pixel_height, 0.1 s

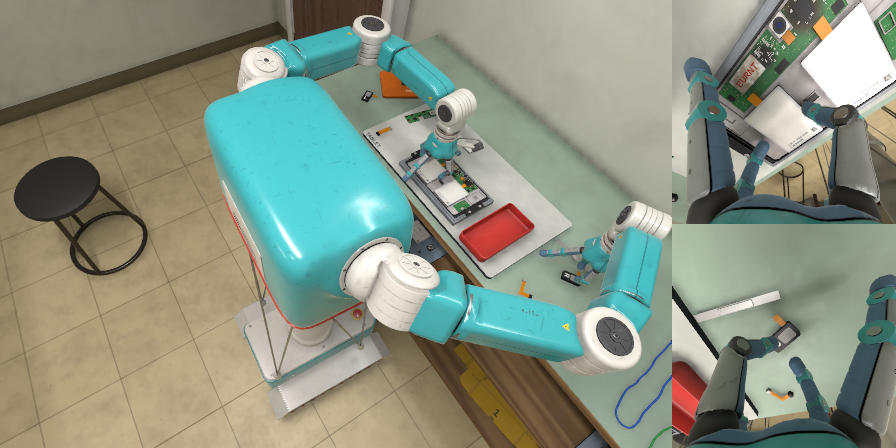R 602 845 393, -1 100 -1, -47 -2 -88, 21, tips 0 -17 123, 96 0 108, 0 17 123, -92 0 112. L 289 841 700, -1 100 1, 53 1 -85, 55, tips 0 34 123, 90 0 114, 0 -34 123, -96 0 108. Base. Camera 889, 2 85 52, 100 -3 0

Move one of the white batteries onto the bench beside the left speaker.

R584268062500500500501t500500500i500500500m500501500r496500496 L431167044500500500493t500495500i506500495m500505500r501500500 B500500500
